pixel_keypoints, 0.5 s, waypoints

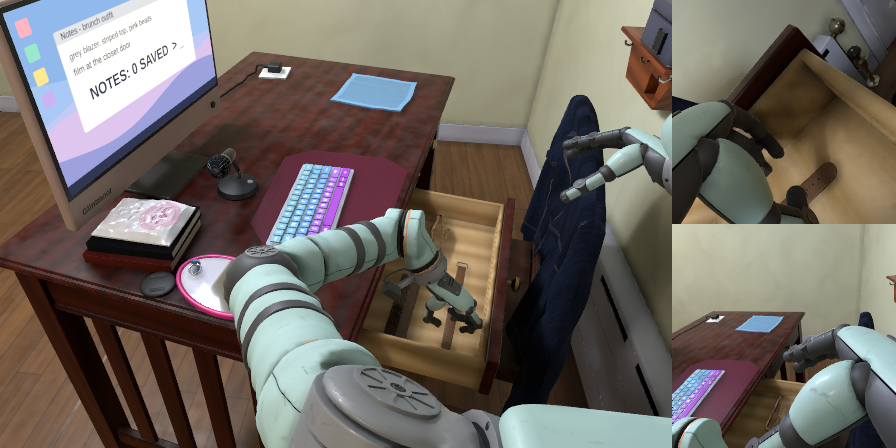R 279 -64 614, -74 26 63, 35 -65 68, 81, tips 13 -10 103, 18 89 104, 3 90 105. L 194 180 887, 0 79 62, -95 -19 24, 18, tips 14 -18 90, 14 -61 92, 5 -37 63. Camera 718, 1 -79 -62

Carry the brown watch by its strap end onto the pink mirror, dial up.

R849361498731456498734383498 L619605532598671530622680529t500501501i500500500m500500500
